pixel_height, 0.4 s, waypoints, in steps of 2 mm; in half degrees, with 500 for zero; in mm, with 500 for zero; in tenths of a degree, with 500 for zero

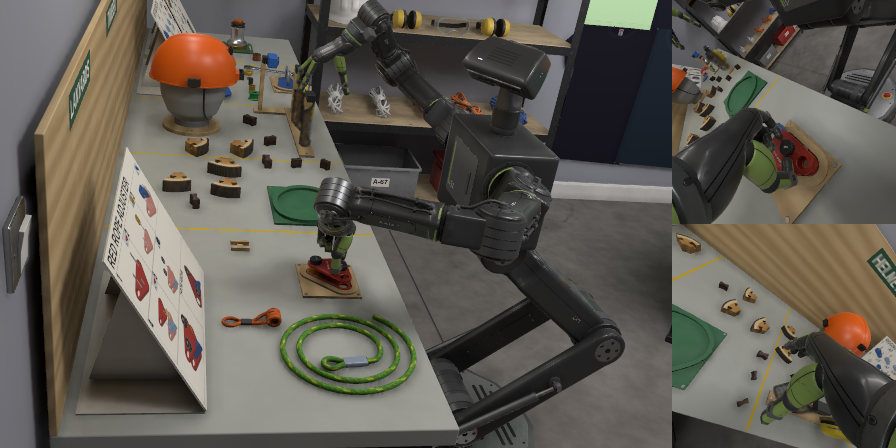R 40 579 1965, 0 100 -1, -100 0 -9, 96, tips 15 -12 123, 21 106 124, 4 106 125, -13 107 122, -28 104 102. L 101 772 1382, 0 100 1, -17 1 -99, 18, tips 16 -24 107, 17 -70 108, 6 -43 74, -10 -40 66, -21 -39 59. Base. Camera 1659, 5 44 90, 99 -12 0

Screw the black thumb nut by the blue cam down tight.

R323088540t500500500 L339267443501403499501t500500500i500500500m500500500r500500500l500500500 B500500500
